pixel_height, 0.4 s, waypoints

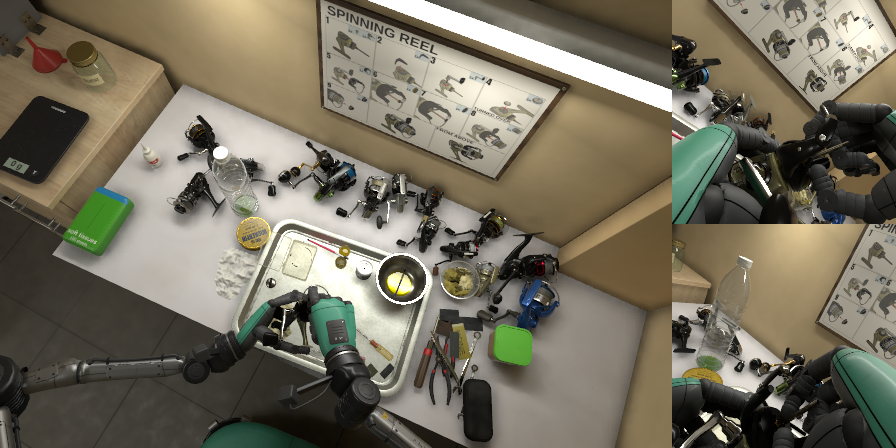R -45 841 151, -31 88 37, -5 -40 91, 0, tips 17 35 105, 19 57 107, 7 43 67, -10 40 60, -22 39 54. L -53 866 124, 99 5 -15, -15 1 -99, 76, tips 14 -1 124, 23 -94 125, 5 -89 125, -10 -43 55, -22 -42 51. Base. Camera 1039, 0 93 36, 100 0 0

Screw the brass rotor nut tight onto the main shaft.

R310306198502492500499t501501500i499498500m500500508r500500506l501500506 L306324174500500500485t504461496i499529500m500509500r500500501l500500500
